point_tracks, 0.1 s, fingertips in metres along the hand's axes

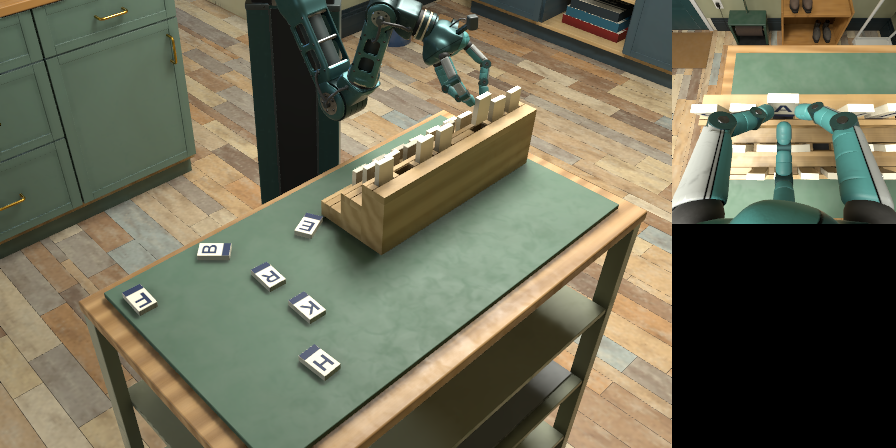R 267 -249 1446, 48 88 4, -88 48 -3, 19, tips 0 -23 153, 21 12 153, -6 4 147. Base. Camera 1776, 0 -78 -63
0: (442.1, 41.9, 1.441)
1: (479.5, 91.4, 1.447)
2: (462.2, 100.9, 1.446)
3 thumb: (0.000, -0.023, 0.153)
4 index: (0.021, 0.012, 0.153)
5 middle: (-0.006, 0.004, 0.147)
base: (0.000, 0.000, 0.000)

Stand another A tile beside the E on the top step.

0: (441.6, 44.4, 1.444)
1: (475.6, 95.7, 1.451)
2: (465.0, 101.5, 1.450)
3 thumb: (0.000, -0.011, 0.148)
4 index: (0.006, 0.003, 0.145)
5 middle: (-0.007, 0.003, 0.147)
